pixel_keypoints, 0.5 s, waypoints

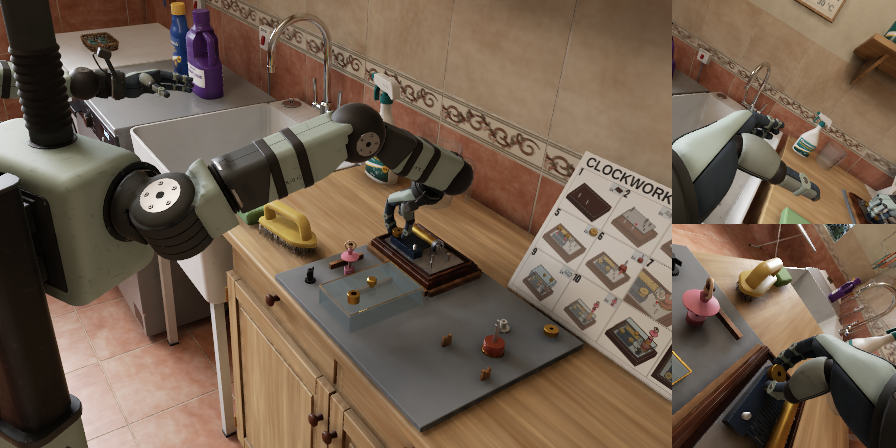R 130 14 1340, -4 86 51, -61 -42 67, 21, tips 13 22 105, 20 56 106, 6 56 106, -8 33 55. L -356 -307 1461, 93 32 -19, -33 47 -82, 81, tips 13 10 103, 18 -89 104, 3 -89 105, -11 -90 102. Base. Camera 761, 3 -86 -51

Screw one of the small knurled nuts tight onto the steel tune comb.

R567431500565513505558506496t501513496i499493497m499492497r500500496 L296274500 B499500500
